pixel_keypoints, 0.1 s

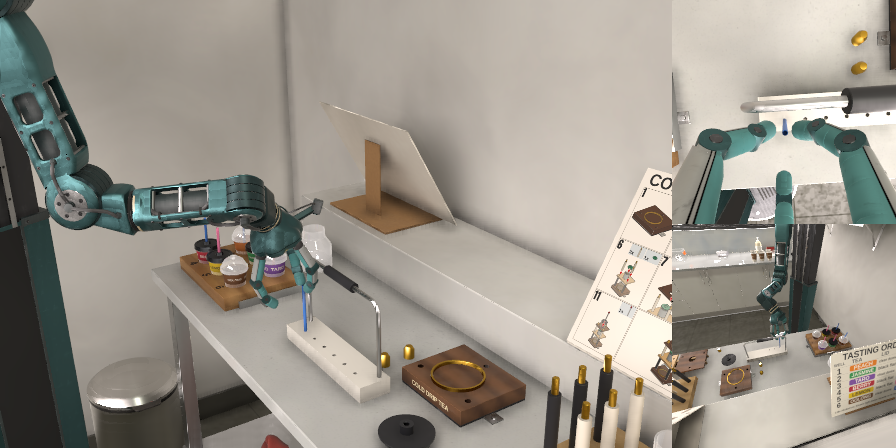R -68 110 1403, 33 81 48, -2 52 -86, 45, tips 0 -18 153, 16 9 153, -48 28 152. Base. Camera 736, -3 -93 -36

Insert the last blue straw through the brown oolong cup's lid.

R438516502463579504461612500t500501500i500500500m500500500 B500500500
